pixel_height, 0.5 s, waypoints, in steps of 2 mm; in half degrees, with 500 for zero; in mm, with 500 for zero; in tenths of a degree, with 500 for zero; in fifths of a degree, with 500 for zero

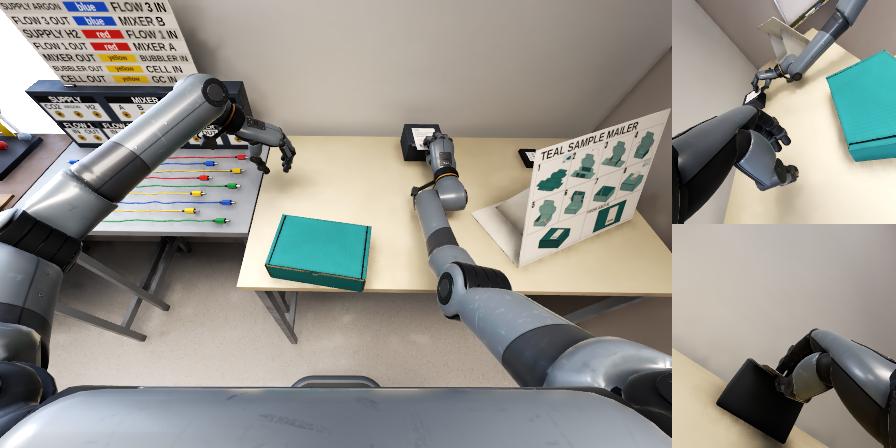R 294 547 682, 0 50 87, 0 -87 50, 0, tips 17 42 122, 24 58 124, 6 59 124, -13 57 121. L -153 462 498, 4 100 1, -97 4 -25, 31, tips 17 -23 124, 26 -71 125, 6 -71 125, -15 -71 121. Base. Head 0 55. Camera 1483, 0 82 57, 100 0 0

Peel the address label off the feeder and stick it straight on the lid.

R431140485499500500500t501507497i500493498m500496499r500497499 L275166511500500500501t500500500i500500500m500500500r500500500 B500500500
